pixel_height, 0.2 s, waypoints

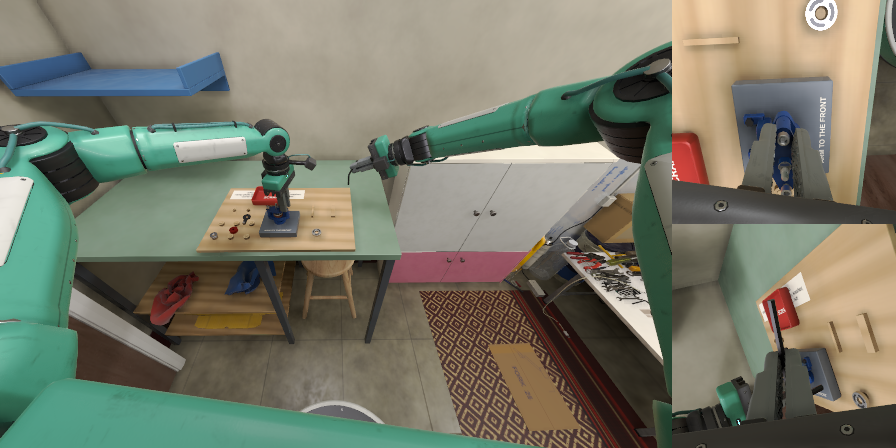R 59 359 620, -82 50 30, 47 87 -16, 4. L -155 434 528, 0 100 0, -22 0 -98, 14. Camera 536, 0 70 72, 100 0 0

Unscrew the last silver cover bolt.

R354167178500500500496 L284204102501562500500
